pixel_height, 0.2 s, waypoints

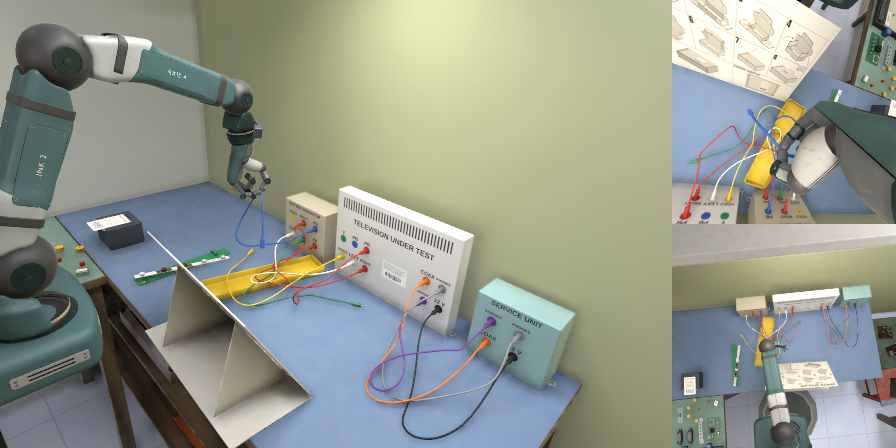R -160 397 990, 63 74 23, -72 67 -17, 0, tips 18 38 106, 19 51 108, 7 45 63. Base. Camera 720, 2 43 90, 100 -5 0

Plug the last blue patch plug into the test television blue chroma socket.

R272203299496493502500t500505497i501494496m500500501
